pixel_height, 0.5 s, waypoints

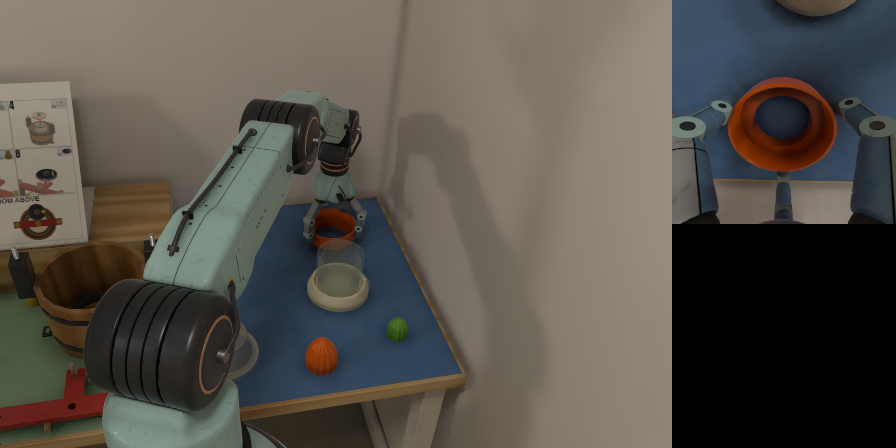R 39 848 1108, 0 100 0, -97 0 25, 106, tips 0 -63 147, 53 29 147, -52 29 147. Base. Camera 879, 4 60 80, 100 -6 0

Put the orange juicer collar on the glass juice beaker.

R331207089501499500485t500515500i476489499m524488498 B500500500
